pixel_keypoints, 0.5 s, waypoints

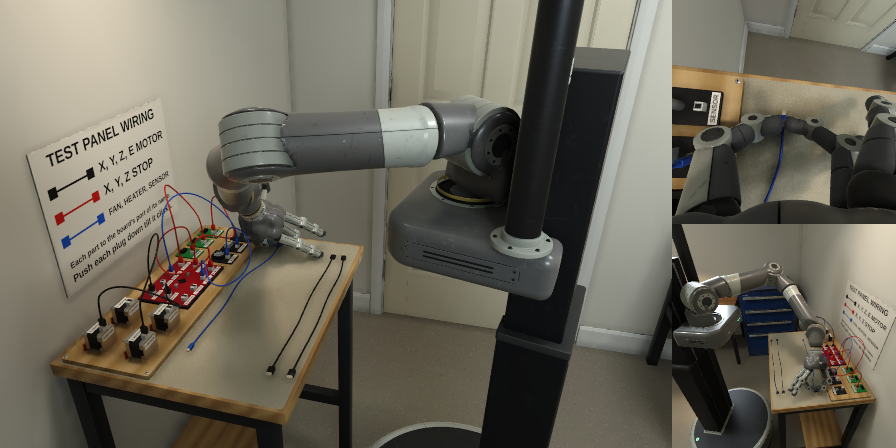R -149 51 1404, 25 46 85, 96 -1 -28, 0, tips 0 -13 158, 30 110 168, 0 10 160, -30 113 166. Base. Camera 694, -1 -89 -45

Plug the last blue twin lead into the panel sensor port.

R427484493438516494448517492t500506497i500486508m500491495r500485508 B501500500
